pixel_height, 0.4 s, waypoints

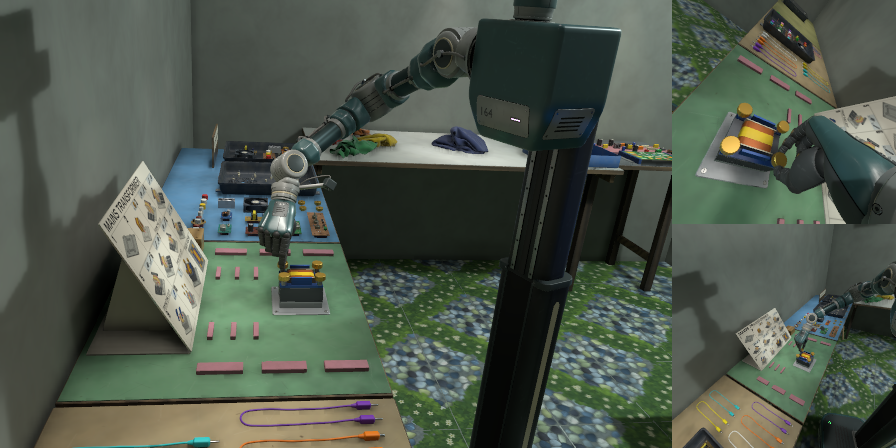R -84 558 1210, 0 100 -1, -12 -1 -99, 8, tips 12 31 124, 17 63 125, 6 45 62, -10 43 56, -22 42 51. Base. Camera 644, 2 35 93, 100 -7 0

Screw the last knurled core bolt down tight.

R282260088500512500492t515537481i505466483m500499501r500500500l500500500 B500500500
